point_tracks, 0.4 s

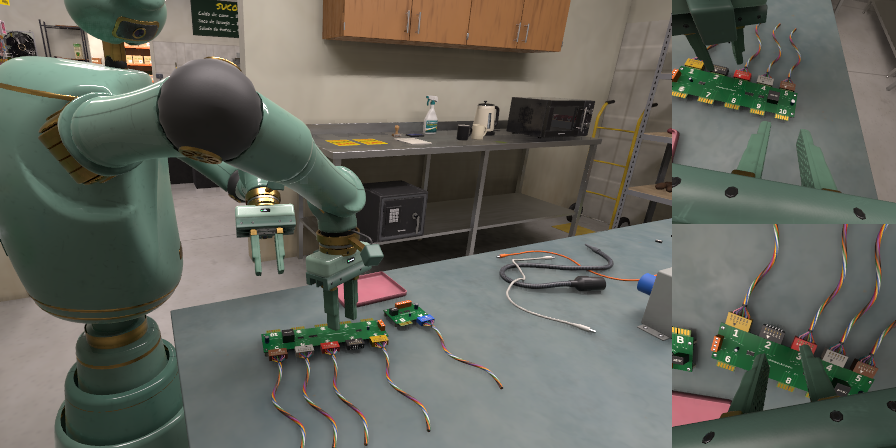R 11 157 700, 5 96 26, -66 23 -71, 34. L -123 80 765, 15 90 -41, -97 5 -25, 30. Camera 447, 3 -94 -34
0: (337.9, 248.4, 0.668)
1: (351.5, 309.6, 0.719)
2: (330.5, 322.1, 0.680)
10: (263.2, 208.9, 0.814)
11: (254.9, 267.5, 0.759)
12: (281.9, 265.4, 0.771)

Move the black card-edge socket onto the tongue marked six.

0: (354.0, 255.9, 0.677)
1: (370.1, 322.8, 0.705)
2: (339.7, 327.4, 0.690)
10: (273.1, 230.0, 0.763)
11: (265.1, 294.4, 0.708)
12: (293.8, 291.7, 0.720)
